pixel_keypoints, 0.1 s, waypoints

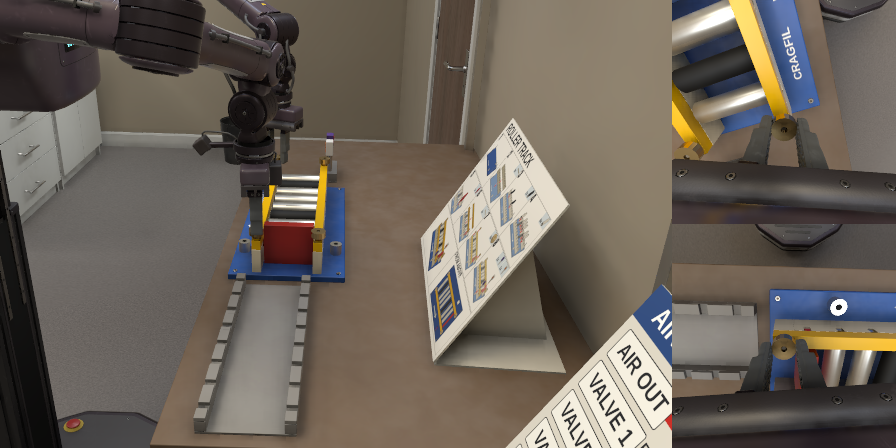R -140 0 1152, -2 91 42, -11 -42 90, 24. L -136 -156 1517, -3 91 42, -91 -20 36, 24. Base. Camera 573, 3 -91 -42

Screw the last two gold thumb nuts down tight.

R418402500420508496420490504 L440323500430396501451402499 B500500500
